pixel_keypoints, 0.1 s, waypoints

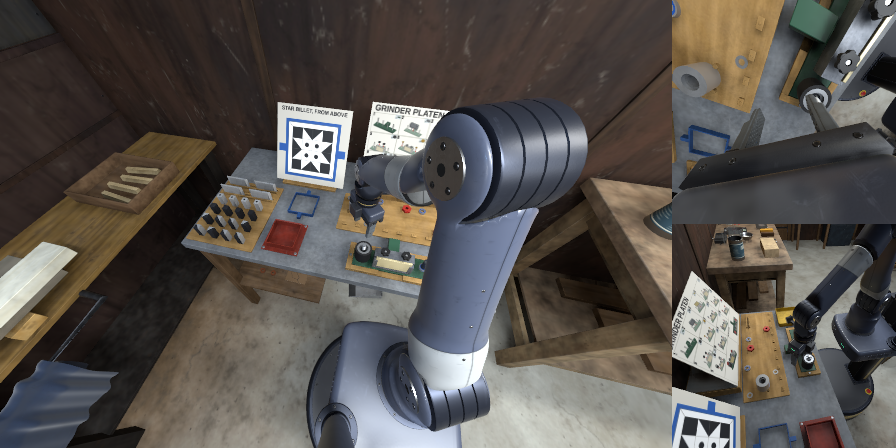R 86 5 711, 0 59 81, 45 72 -53, 62. Base. Camera 703, 0 -59 -81

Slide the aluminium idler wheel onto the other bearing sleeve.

R528447557518474545530497555 B500500500
